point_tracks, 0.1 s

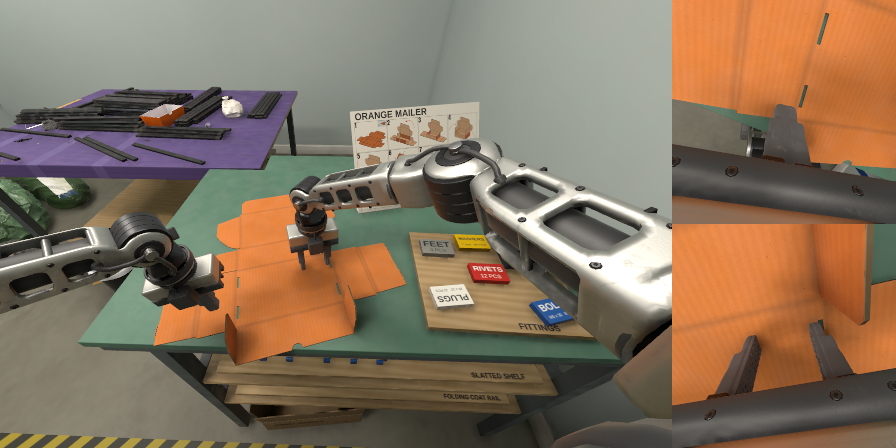R -53 96 656, 0 74 67, 96 -18 19, 51. L -246 158 513, 10 66 75, 96 -27 10, 0. Base. Head -15 43. Camera 527, 0 -74 -67
0: (311.0, 226.3, 0.575)
1: (300.2, 263.6, 0.649)
2: (327.6, 257.8, 0.663)
10: (177.2, 271.3, 0.423)
11: (216.1, 301.1, 0.514)
12: (206.0, 304.1, 0.512)
base: (0.000, 0.000, 0.000)
head: (-0.263, 0.743)

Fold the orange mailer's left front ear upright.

0: (311.9, 231.7, 0.588)
1: (301.1, 267.7, 0.662)
2: (328.2, 261.9, 0.676)
10: (172.8, 251.5, 0.458)
11: (206.0, 283.7, 0.548)
12: (196.1, 286.1, 0.545)
